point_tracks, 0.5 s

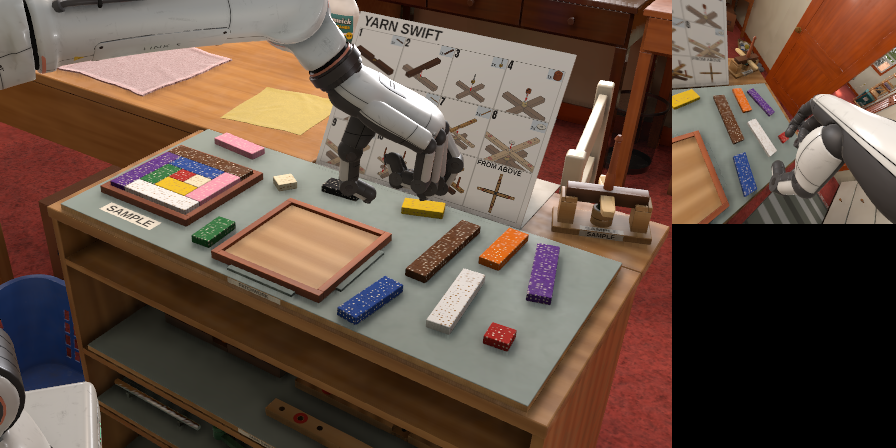R 80 -32 1036, -1 85 52, 100 2 -2, 31, tips 22 29 161, 23 101 158, 8 62 106, -14 57 95, -30 55 85. Base. Camera 1563, 1 -85 -52
0: (400.7, 113.5, 0.974)
1: (376.5, 198.2, 1.037)
2: (415.7, 198.9, 1.036)
3: (0.022, 0.029, 0.161)
4: (0.023, 0.101, 0.158)
5: (0.008, 0.062, 0.106)
6: (-0.014, 0.057, 0.095)
7: (-0.030, 0.055, 0.085)
base: (0.000, 0.000, 0.000)

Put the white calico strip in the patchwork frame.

0: (433.1, 149.6, 1.005)
1: (412.4, 228.7, 1.071)
2: (444.4, 232.4, 1.062)
3: (0.023, 0.035, 0.158)
4: (0.024, 0.094, 0.155)
5: (0.008, 0.062, 0.104)
6: (-0.014, 0.057, 0.093)
7: (-0.030, 0.056, 0.084)
